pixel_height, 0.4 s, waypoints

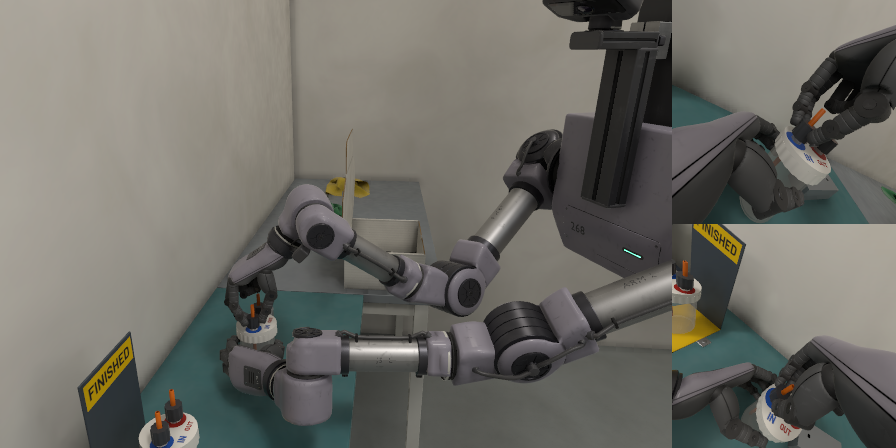R -148 452 775, 1 100 -2, -100 0 -2, 14, tips 14 32 124, 22 61 126, 5 61 125, -12 42 57, -27 38 52. L -145 521 794, 1 28 96, 100 1 -1, 56, tips 15 -14 124, 24 -84 125, 5 -85 125, -14 -84 121, -34 -77 109. Base. Camera 594, 0 33 94, 100 0 0

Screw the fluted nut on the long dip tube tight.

R253316141502556500486t505524491i499486495m500490495r500500500l500502498 L259345068500499499486t507441473i499534492m499521496r497509499l500500500 B500500500
